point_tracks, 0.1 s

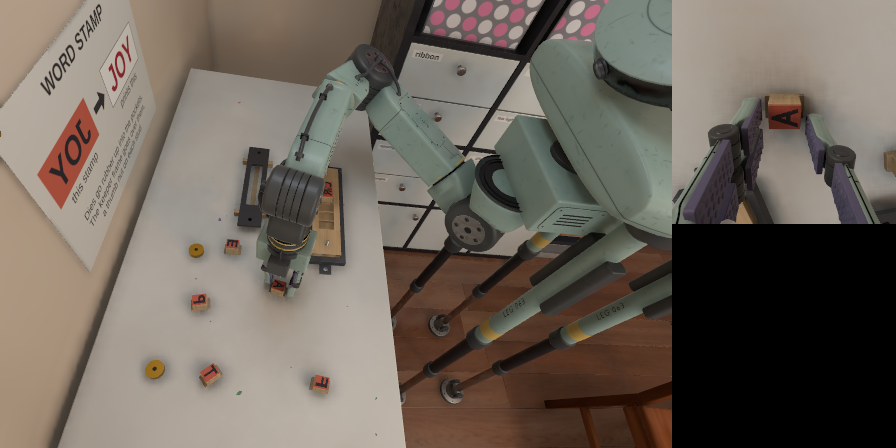R -101 101 684, -19 56 80, -95 -30 -1, 34. Base. Camera 658, 18 -57 -80
0: (285.6, 244.1, 0.587)
1: (294.2, 282.0, 0.684)
2: (266.5, 273.2, 0.683)
base: (0.000, 0.000, 0.000)

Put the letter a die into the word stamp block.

0: (285.3, 244.6, 0.589)
1: (294.0, 282.4, 0.685)
2: (266.3, 273.7, 0.685)
